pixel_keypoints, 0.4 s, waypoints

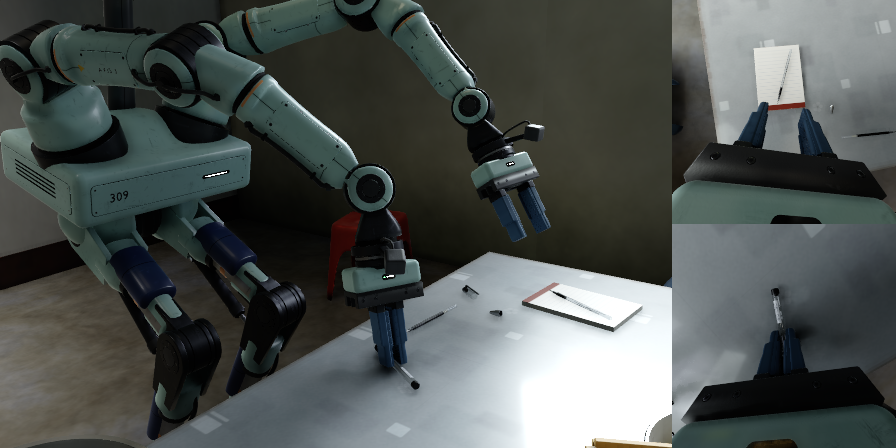R 75 175 822, 14 99 2, -93 14 -34, 8. L 318 7 1014, 37 91 -19, -87 26 -43, 44. Camera 419, -5 -96 -28

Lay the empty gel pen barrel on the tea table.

R542563500562693498548698502 L656385489669493502697476503
